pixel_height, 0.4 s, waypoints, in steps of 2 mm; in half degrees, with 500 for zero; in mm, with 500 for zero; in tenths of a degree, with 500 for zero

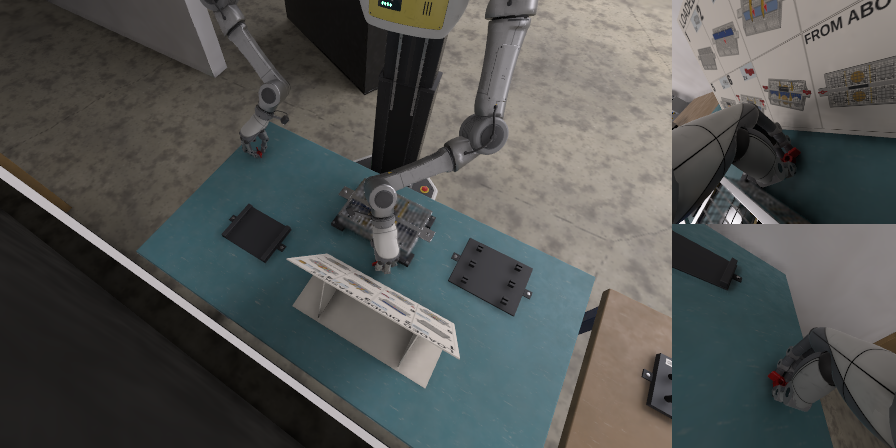R -316 988 860, 0 100 0, -86 0 -51, 10, tips 16 35 134, 26 61 135, 7 61 135, -11 44 70. L 103 987 413, 0 100 0, -20 0 98, 11, tips 16 -34 134, 26 -61 136, 7 -61 135, -11 -43 71. Base. Camera 1843, -3 87 49, 100 3 0

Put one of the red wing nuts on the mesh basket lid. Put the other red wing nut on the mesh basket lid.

R256145443500500500490t502521493i498489496m499490496r500500496 L379262428500500500489t501484495i498509497m499507497r500500495 B499500500
